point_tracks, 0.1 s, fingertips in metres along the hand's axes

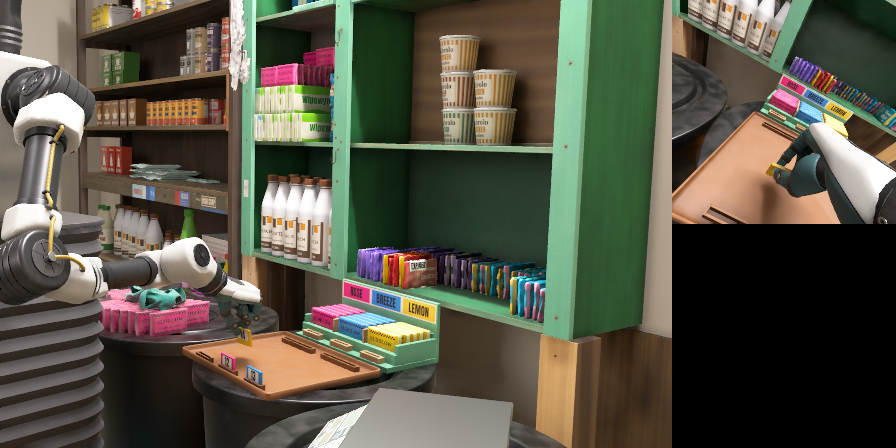R -193 211 1514, 3 91 41, 79 -27 55, 0, tips 15 38 124, 16 54 125, 7 44 66, -10 41 59, -21 41 53. Base. Camera 1087, 2 -99 -11
0: (234.9, 274.7, 1.465)
1: (235.6, 328.6, 1.508)
2: (244.1, 325.2, 1.519)
3 thumb: (0.015, 0.038, 0.124)
4 index: (0.016, 0.054, 0.125)
5 middle: (0.007, 0.044, 0.066)
6 ring: (-0.010, 0.041, 0.059)
7 little: (-0.021, 0.041, 0.053)
base: (0.000, 0.000, 0.000)

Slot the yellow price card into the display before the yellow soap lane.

0: (265.5, 273.8, 1.469)
1: (265.8, 328.5, 1.509)
2: (274.1, 325.3, 1.520)
3 thumb: (0.016, 0.045, 0.122)
4 index: (0.017, 0.048, 0.123)
6 ring: (-0.011, 0.042, 0.058)
7 little: (-0.021, 0.040, 0.054)
